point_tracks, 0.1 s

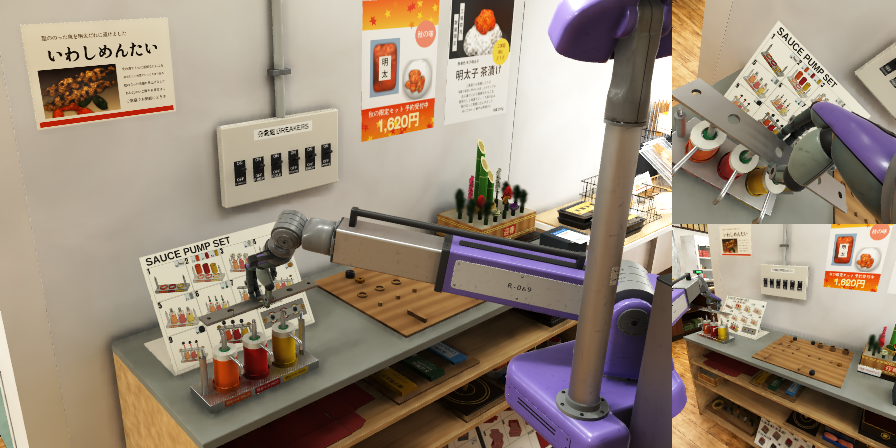R -175 171 1537, 1 93 36, -62 -28 73, 34, tips 15 21 122, 24 70 123, 6 70 123, -8 29 65, -16 31 57. Base. Camera 925, 0 -93 -36
0: (256.7, 249.2, 1.494)
1: (265.7, 301.1, 1.517)
2: (253.1, 292.7, 1.557)
3: (0.015, 0.021, 0.122)
4: (0.024, 0.070, 0.123)
5: (0.006, 0.070, 0.123)
6: (-0.008, 0.029, 0.065)
7: (-0.016, 0.031, 0.057)
base: (0.000, 0.000, 0.000)

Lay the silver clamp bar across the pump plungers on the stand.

0: (248.8, 254.6, 1.485)
1: (256.0, 305.7, 1.514)
2: (246.9, 299.4, 1.543)
3: (0.019, 0.049, 0.112)
4: (0.022, 0.053, 0.119)
5: (0.006, 0.056, 0.118)
6: (-0.008, 0.029, 0.063)
7: (-0.016, 0.030, 0.058)
